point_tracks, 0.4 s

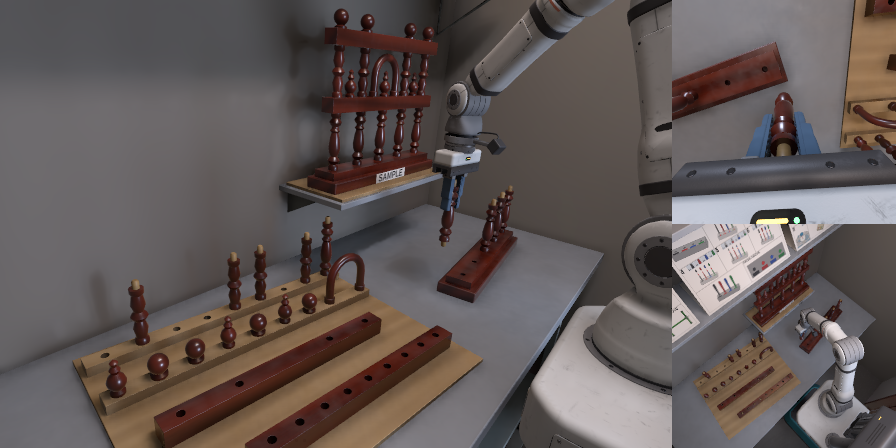R 255 -46 942, -7 93 35, -74 19 -65, 24. Base. Camera 494, 6 -93 -36
0: (458.2, 149.2, 0.899)
1: (454.6, 201.0, 0.956)
2: (443.5, 204.1, 0.927)
base: (0.000, 0.000, 0.000)

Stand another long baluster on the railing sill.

0: (489.7, 155.6, 0.962)
1: (482.2, 204.6, 1.011)
2: (477.9, 206.0, 0.999)
